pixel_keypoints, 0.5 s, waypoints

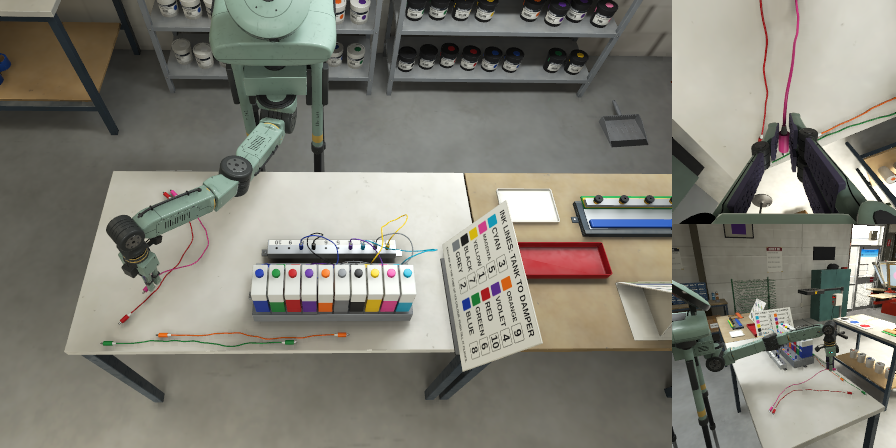R -534 163 1390, -7 57 82, 89 41 -21, 12. Base. Camera 1434, 3 -51 -86

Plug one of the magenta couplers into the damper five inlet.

R304551500312580499318586501 B416586499
